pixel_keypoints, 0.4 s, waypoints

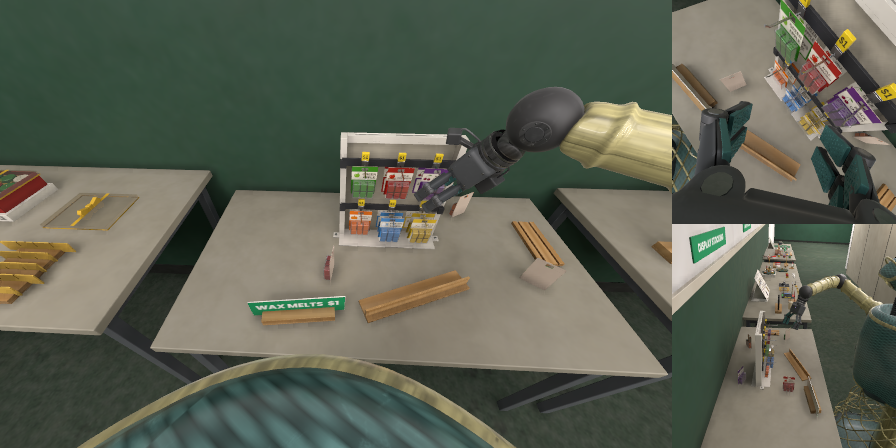R 233 -70 568, -29 34 90, 81 -41 42, 87. Base. Head 33 45. Camera 688, 0 -71 -71

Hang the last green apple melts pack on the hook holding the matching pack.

R713418565658489508660449546 B500500500
